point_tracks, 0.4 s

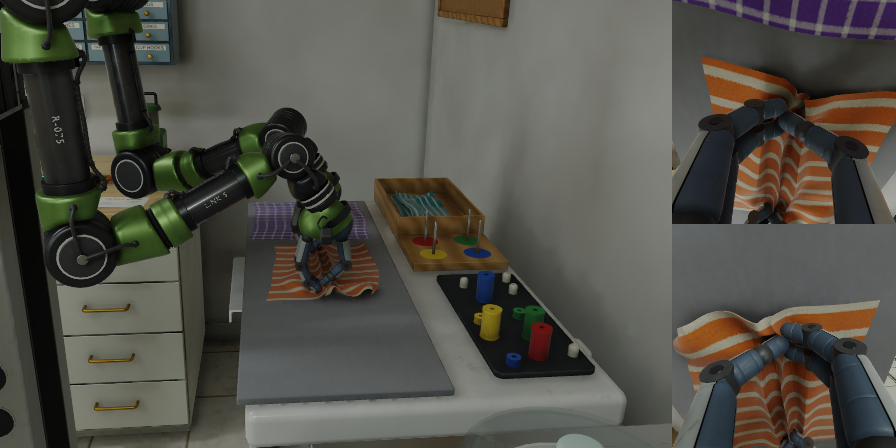R -27 103 1143, -8 94 33, -99 -4 -14, 0, tips 0 -4 141, 12 5 144, -12 6 144. L -43 41 1311, -7 94 33, 99 3 14, 0, tips 0 4 141, 12 -6 143, -12 -6 144. Base. Camera 513, 2 -94 -34
0: (325.0, 216.9, 1.104)
1: (325.3, 282.2, 1.145)
2: (313.9, 281.9, 1.142)
3: (0.000, -0.004, 0.141)
4: (0.012, 0.005, 0.144)
5: (-0.012, 0.006, 0.144)
10: (317.1, 185.8, 1.272)
11: (318.3, 243.7, 1.313)
12: (308.3, 243.5, 1.310)
13: (0.000, 0.004, 0.141)
14: (0.012, -0.006, 0.143)
15: (-0.012, -0.006, 0.144)
base: (0.000, 0.000, 0.000)

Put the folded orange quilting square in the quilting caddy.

0: (326.8, 200.9, 1.094)
1: (327.0, 267.4, 1.134)
2: (315.5, 267.0, 1.132)
3: (0.000, 0.019, 0.126)
4: (0.012, -0.014, 0.134)
5: (-0.012, -0.015, 0.133)
10: (318.1, 171.7, 1.264)
11: (319.2, 230.4, 1.305)
12: (309.2, 230.1, 1.302)
13: (0.000, -0.018, 0.127)
14: (0.012, 0.012, 0.133)
15: (-0.012, 0.014, 0.134)
